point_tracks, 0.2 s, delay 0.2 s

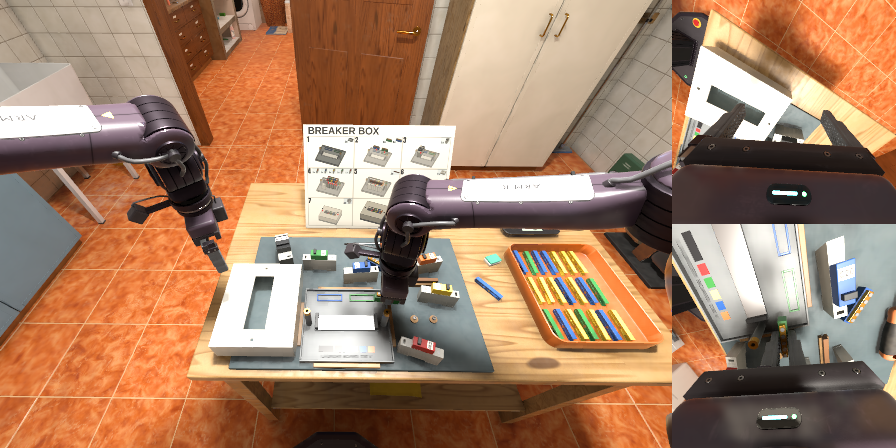R 116 163 632, 0 67 74, 14 -73 67, 11. L -259 48 605, 0 68 74, -44 -66 61, 110. Base. Camera 652, 0 -67 -74
0: (394.8, 265.0, 0.543)
1: (386.4, 301.2, 0.622)
2: (386.6, 288.9, 0.642)
10: (194.8, 204.8, 0.516)
11: (210.3, 225.0, 0.644)
12: (221.2, 267.8, 0.565)
base: (0.000, 0.000, 0.000)

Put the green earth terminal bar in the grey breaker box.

0: (365.3, 259.2, 0.562)
1: (361.8, 292.7, 0.645)
2: (361.5, 284.9, 0.658)
10: (195.0, 205.4, 0.516)
11: (211.3, 224.8, 0.645)
12: (220.0, 268.6, 0.565)
